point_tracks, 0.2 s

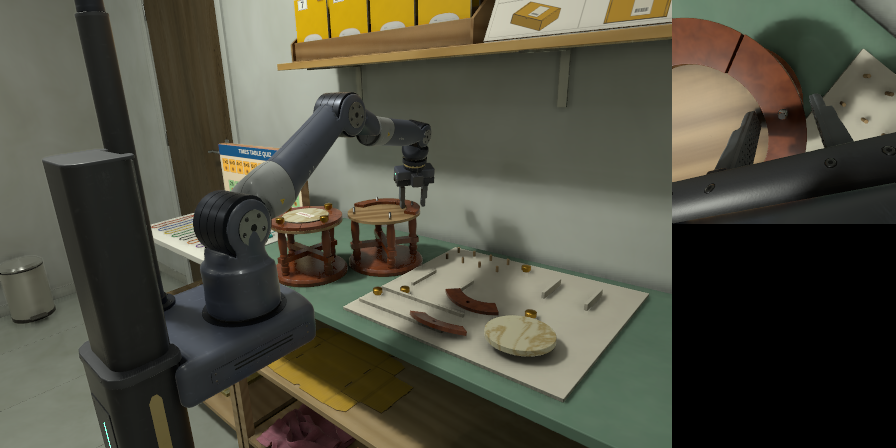R 233 -64 1445, 4 84 54, 99 -11 8, 53. Base. Camera 583, -7 -95 -31
0: (413.3, 166.3, 1.381)
1: (399.9, 203.2, 1.442)
2: (423.2, 200.7, 1.449)
base: (0.000, 0.000, 0.000)

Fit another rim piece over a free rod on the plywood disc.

0: (413.4, 161.3, 1.375)
1: (399.9, 198.5, 1.437)
2: (423.4, 196.0, 1.443)
